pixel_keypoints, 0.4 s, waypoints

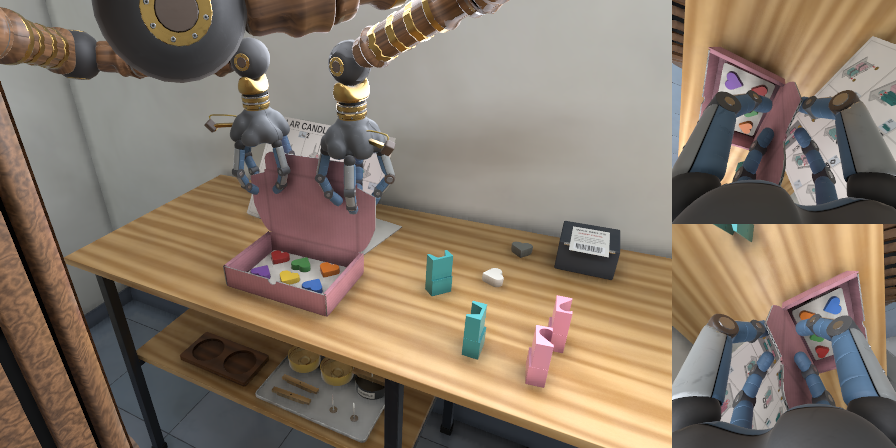R 41 -56 1026, 5 87 49, -99 -3 17, 54, tips 0 -37 179, 37 0 179, 0 37 179, -37 0 179. L -164 -99 1126, 5 87 49, -69 -32 65, 53, tips 0 36 179, 36 0 179, 0 -36 178, -37 0 179. Base. Camera 1425, -4 -88 -47

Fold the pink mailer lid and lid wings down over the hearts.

R511391483531467490501461502t500501500i500500500m500500500r500500500 L418371484417434492443445499t500500500i500500500m500500501r500500500 B500500500
